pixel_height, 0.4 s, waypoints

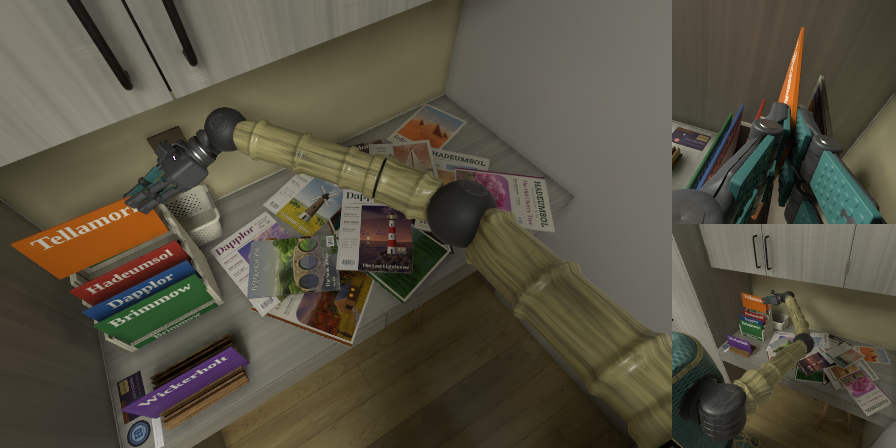R -442 556 450, -81 32 -49, -52 -1 85, 4. Base. Camera 909, -6 83 56, 100 7 0

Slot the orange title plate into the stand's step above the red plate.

R149208322499500503496 B500500500
